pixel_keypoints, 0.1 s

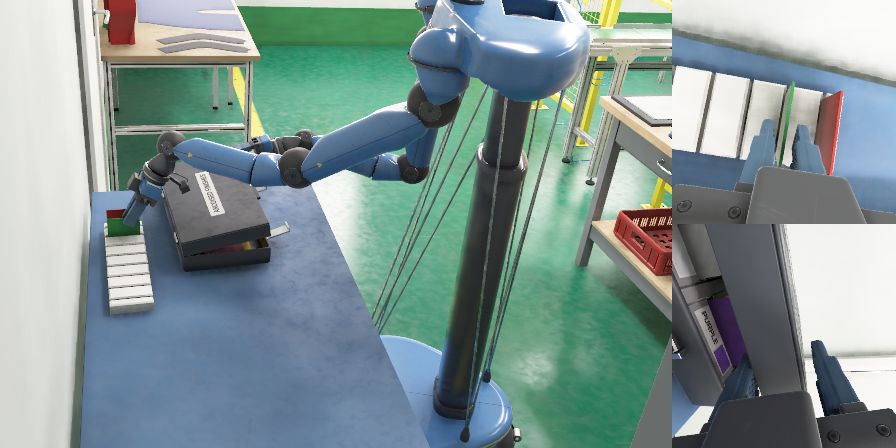R -299 -176 2265, -94 28 -20, -13 -82 -55, 52. L -521 -15 2003, -54 79 29, -28 -49 82, 20. Base. Camera 1102, 8 -86 -50

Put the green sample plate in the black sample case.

R435390500398421499393392501 L314442503291492503292504503 B500500500
